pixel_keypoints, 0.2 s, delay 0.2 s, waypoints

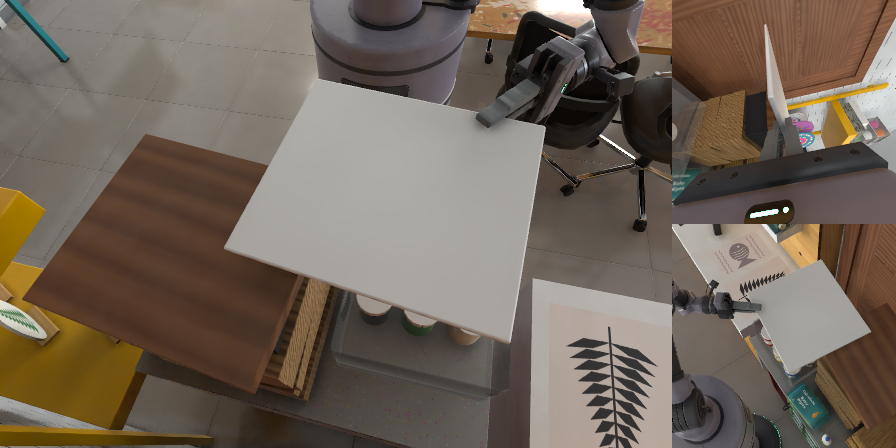R 210 -143 553, -81 54 -24, -7 -49 -87, 6. Camera 1841, -7 -48 -87

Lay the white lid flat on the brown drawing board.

R642303507576365509578350519
